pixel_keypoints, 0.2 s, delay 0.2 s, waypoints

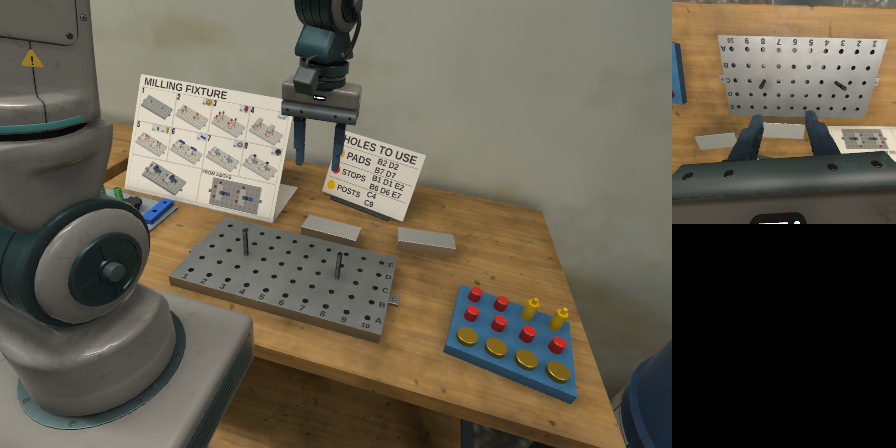R -29 -106 603, -9 81 59, -98 -16 7, 48. Base. Camera 552, 9 -81 -58

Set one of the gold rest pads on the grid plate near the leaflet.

R519324494530437499490430491 B500500501
